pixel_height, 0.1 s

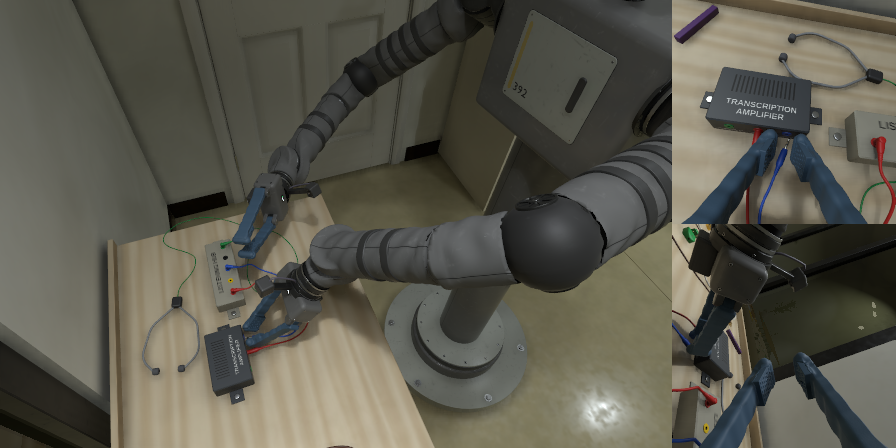R -167 644 469, -25 -11 -96, -12 -98 14, 22. L -153 758 346, -64 74 -21, -32 0 95, 16. Camera 784, 0 78 63, 100 0 0

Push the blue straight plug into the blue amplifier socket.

R245244140 L257331022495505510500
